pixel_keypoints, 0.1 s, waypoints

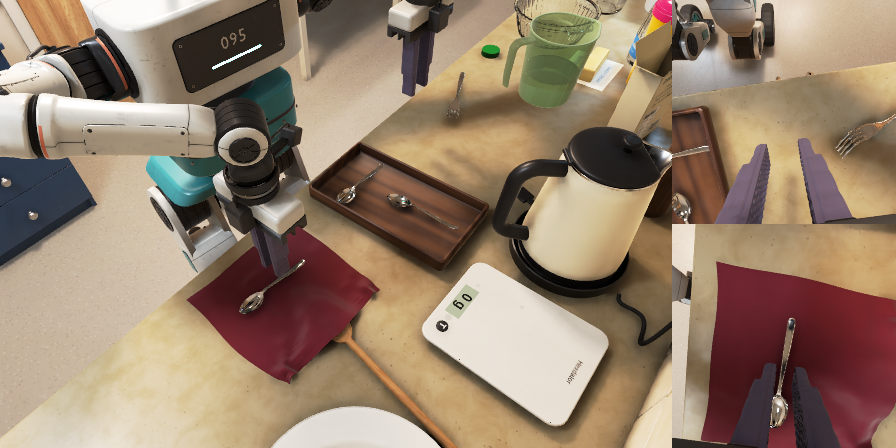R -95 60 758, 5 64 77, 75 48 -45, 18. L 152 -269 931, 5 64 77, 66 -60 46, 30. Base. Camera 672, -5 -64 -77

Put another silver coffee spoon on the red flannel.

R461417550460488545479507543 L583199500585280500570298500 B500500500
